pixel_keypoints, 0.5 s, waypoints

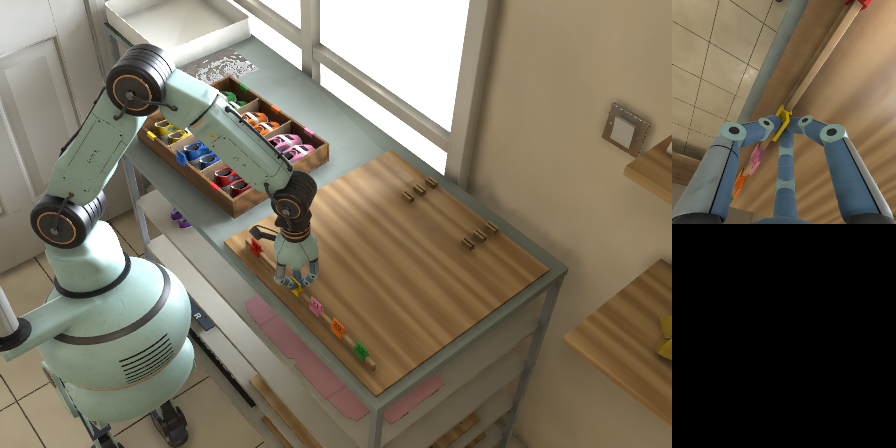R -82 122 1671, -1 70 72, 77 -45 45, 5, tips 0 -12 147, 8 7 145, -5 6 147. Base. Camera 2144, 1 -70 -71

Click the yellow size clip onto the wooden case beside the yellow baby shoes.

R459522496452588494469572500t500526484i472481475m529480471 B499500500
